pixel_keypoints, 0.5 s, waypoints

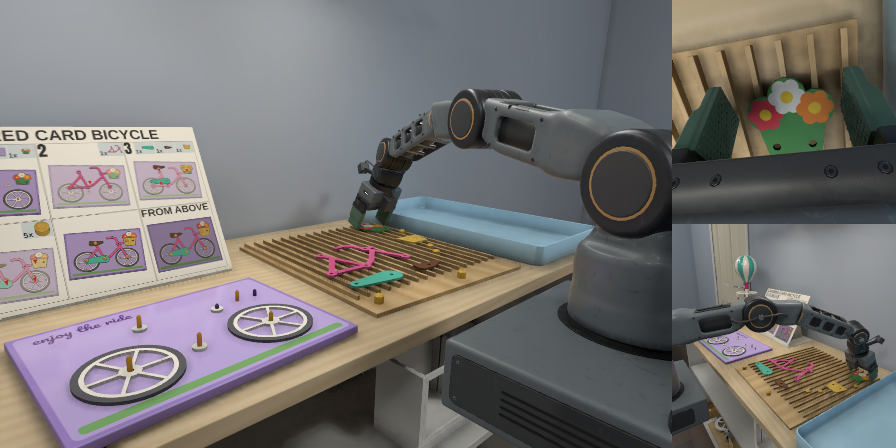R 84 -12 1182, -29 80 52, 78 -12 61, 83. Base. Camera 291, 2 -97 -23

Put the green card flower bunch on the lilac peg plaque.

R548434501522495512540491491 B500500500
